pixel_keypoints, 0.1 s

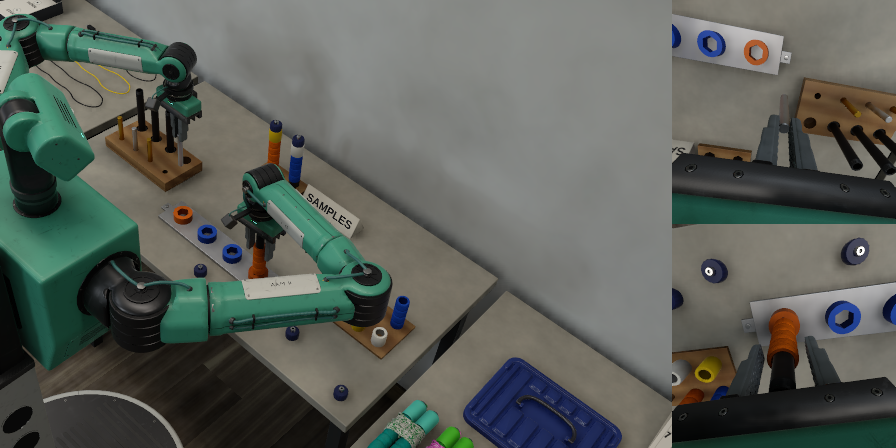R -178 59 1848, -11 71 70, -78 -50 38, 46. L -381 -220 1939, -11 70 71, -75 -53 40, 12. Base. Camera 1477, 12 -70 -71

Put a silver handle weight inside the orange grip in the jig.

R426469490 L353311482350368482357375484 B500500500
